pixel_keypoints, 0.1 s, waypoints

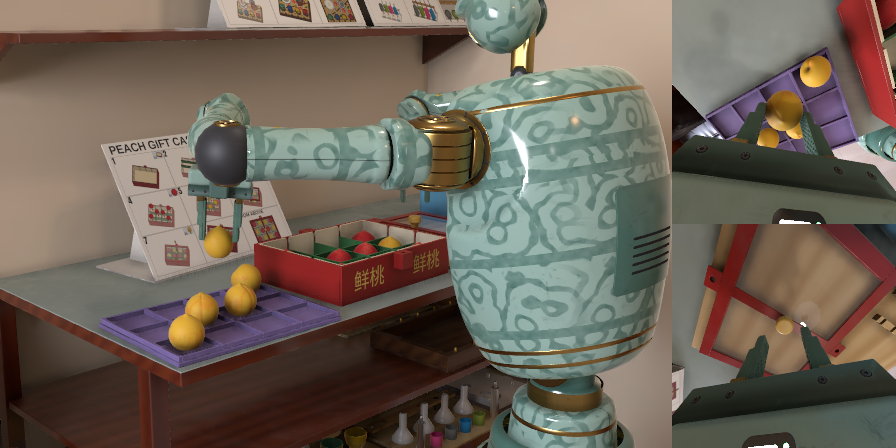R 189 -65 2182, 0 97 23, 100 1 -1, 46. L -210 17 1643, -7 96 29, 100 7 3, 49. Base. Camera 523, 0 -97 -22

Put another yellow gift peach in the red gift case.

R579384500564458500591458500 L396403511411501511376498511 B500500500
